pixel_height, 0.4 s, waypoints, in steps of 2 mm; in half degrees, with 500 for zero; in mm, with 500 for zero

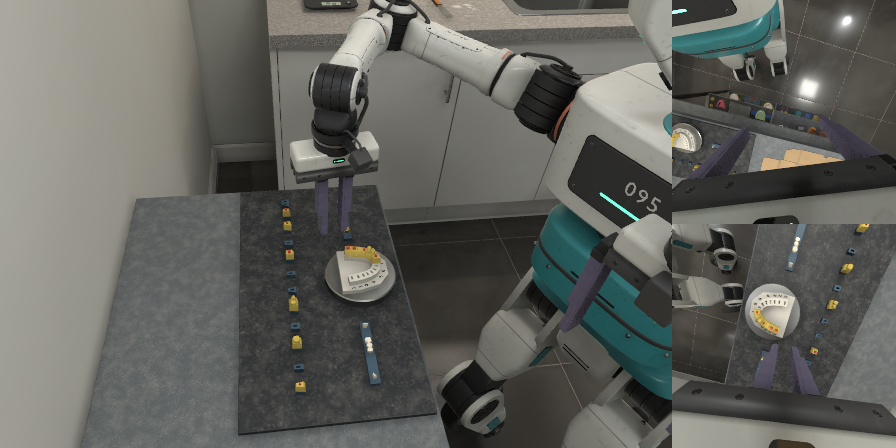R 12 628 645, 0 100 -1, -96 0 -27, 23. L 319 490 293, 0 100 0, 51 0 -86, 128. Camera 1584, 2 70 72, 100 -3 0

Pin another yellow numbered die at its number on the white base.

R292212468501513501500 L622367547
